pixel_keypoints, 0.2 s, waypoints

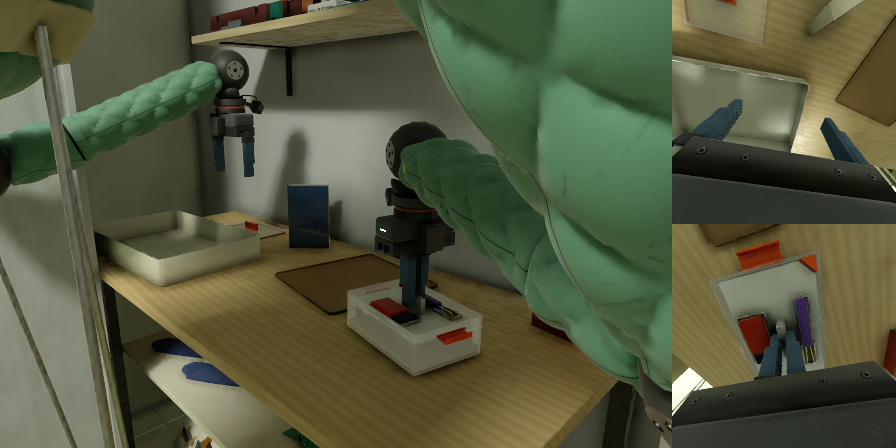R 115 104 728, 1 97 25, 87 -13 47, 8. L -228 -124 1093, 1 97 25, 68 18 -71, 110. Camera 1097, -1 -97 -25

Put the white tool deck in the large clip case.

R577498505569615508580612503 L395334500414421500383412500
